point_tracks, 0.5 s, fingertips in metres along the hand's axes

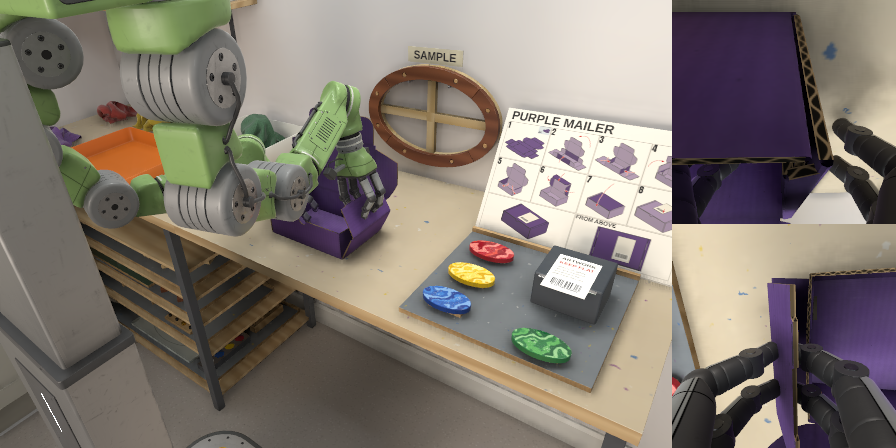R 67 -31 1171, 24 89 38, -74 -9 67, 0, tips 19 -10 144, 18 3 145, -18 4 145, -18 -9 145. L -103 -42 1352, 39 46 80, -77 -31 55, 80, tips 18 48 147, 18 -48 146, -18 -48 147, -18 47 146. Base. Camera 682, -7 -85 -51
0: (352.5, 160.3, 1.125)
1: (367.6, 209.7, 1.165)
2: (360.9, 209.0, 1.178)
3 thumb: (0.019, -0.010, 0.144)
4 index: (0.018, 0.003, 0.145)
5 middle: (-0.018, 0.004, 0.145)
6 ring: (-0.018, -0.009, 0.145)
10: (274.3, 183.6, 1.256)
11: (282.7, 201.8, 1.379)
12: (310.1, 212.9, 1.324)
13 thumb: (0.018, 0.048, 0.147)
14 index: (0.018, -0.048, 0.146)
15 middle: (-0.018, -0.048, 0.147)
16 ring: (-0.018, 0.047, 0.146)
base: (0.000, 0.000, 0.000)

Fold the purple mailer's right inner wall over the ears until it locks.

0: (339.1, 154.2, 1.146)
1: (353.9, 203.0, 1.186)
2: (347.4, 202.4, 1.199)
3 thumb: (0.019, 0.005, 0.137)
4 index: (0.018, -0.023, 0.127)
5 middle: (-0.018, -0.022, 0.128)
6 ring: (-0.018, 0.021, 0.127)
10: (275.1, 188.9, 1.261)
11: (280.9, 205.4, 1.388)
12: (311.0, 218.9, 1.329)
14 index: (0.018, -0.057, 0.147)
15 middle: (-0.018, -0.048, 0.146)
16 ring: (-0.018, 0.048, 0.146)
